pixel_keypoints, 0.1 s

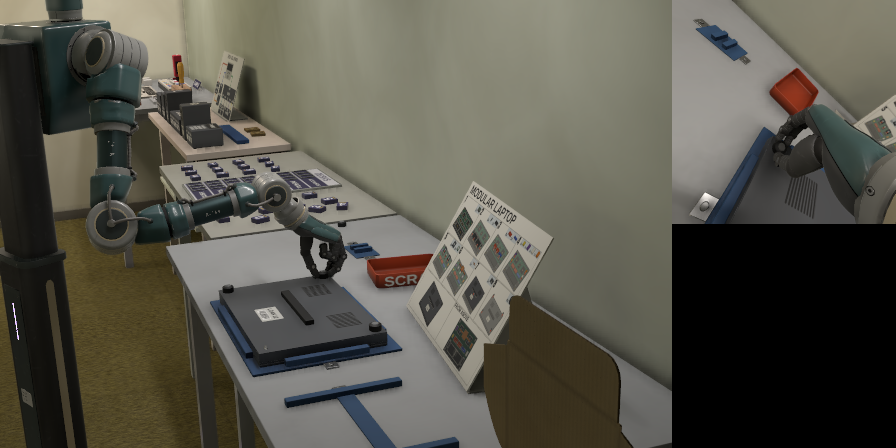R -27 99 2014, 6 95 29, 93 -17 34, 16, tips 13 30 124, 24 61 125, 6 61 124, -10 41 57, -22 41 51. Base. Camera 704, -4 -96 -28

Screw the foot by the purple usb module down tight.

R482488501481569503491568498t504517495i499492498m500494498r499501500l500501500 B500500500
